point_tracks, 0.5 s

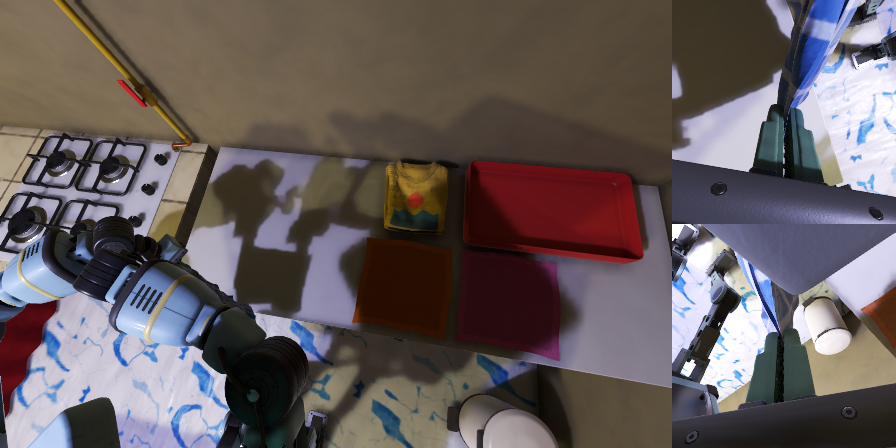R -281 184 658, 41 49 77, 64 -75 13, 3. L -369 132 790, 40 49 77, -64 75 -15, 4. Base. Camera 898, -11 -35 -93
0: (155.2, 291.6, 0.565)
1: (199.7, 313.5, 0.656)
2: (207.3, 305.0, 0.659)
10: (150.6, 255.1, 0.697)
11: (187.9, 278.1, 0.788)
12: (194.4, 270.9, 0.791)
base: (0.000, 0.000, 0.000)

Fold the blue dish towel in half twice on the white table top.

0: (152.3, 291.9, 0.564)
1: (196.5, 315.8, 0.652)
2: (204.6, 307.2, 0.656)
10: (150.7, 254.6, 0.701)
11: (187.1, 278.9, 0.789)
12: (193.9, 271.9, 0.793)
